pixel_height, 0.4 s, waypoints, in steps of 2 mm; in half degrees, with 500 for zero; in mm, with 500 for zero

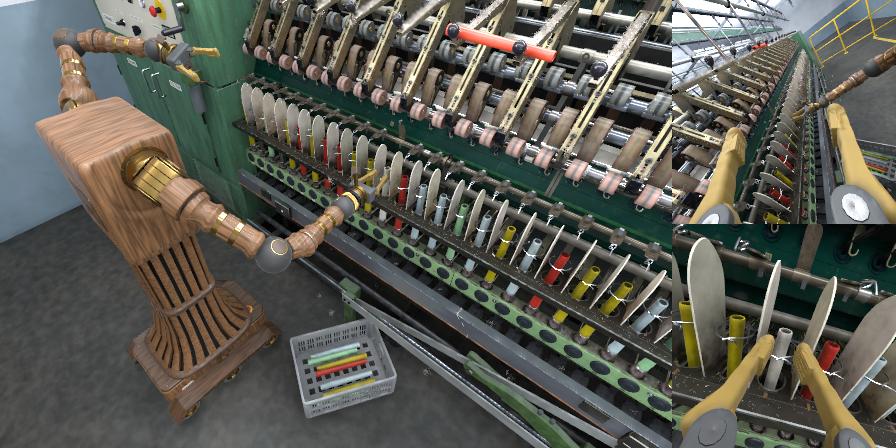R 134 770 1019, 61 3 80, 80 0 -61, 26. L -421 445 1188, 89 7 -46, -45 34 -82, 100. Camera 1683, -1 70 72, 100 2 0

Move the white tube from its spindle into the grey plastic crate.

R385171454500501500500 L204064619
